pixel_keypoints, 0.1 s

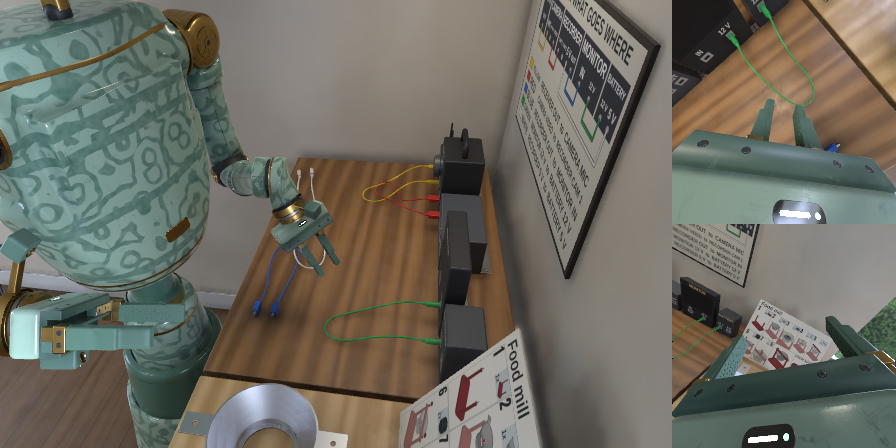R -188 106 497, 100 3 7, 7 0 -100, 110. L -19 82 943, 50 81 31, -79 57 -22, 28. Base. Camera 1632, -3 -78 -62

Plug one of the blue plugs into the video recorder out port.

R207645500340630500302668500 L437497530456579524476562513 B500500500
